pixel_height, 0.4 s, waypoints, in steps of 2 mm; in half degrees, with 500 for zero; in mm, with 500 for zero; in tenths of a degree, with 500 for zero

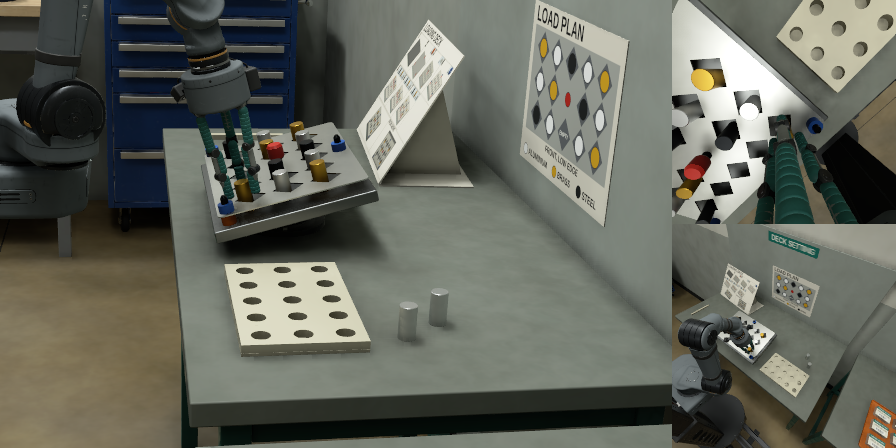R -129 554 1741, 25 97 4, 6 3 -100, 34. Base. Camera 1483, 2 33 94, 100 -5 0

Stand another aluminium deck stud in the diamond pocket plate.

R233153491500500500500
